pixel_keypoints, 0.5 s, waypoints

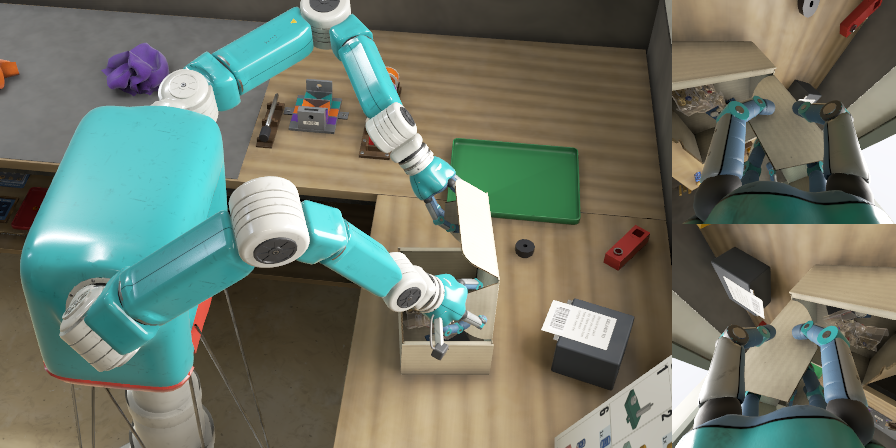R 225 146 1712, 62 27 73, -57 -49 66, 29, tips 0 -21 123, 21 0 123, 0 21 123, -22 0 123. L 229 -10 1865, 62 74 26, 56 -65 51, 30, tips 0 22 123, 23 0 123, 0 -22 124, -21 0 123. Base. Camera 1454, -1 -72 -69

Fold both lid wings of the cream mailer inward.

R590597507641637504626612503t500501500i498500500m500500500r499500500 L584424495631482497621506497t500500500i497500500m500499499r500500500 B500500500
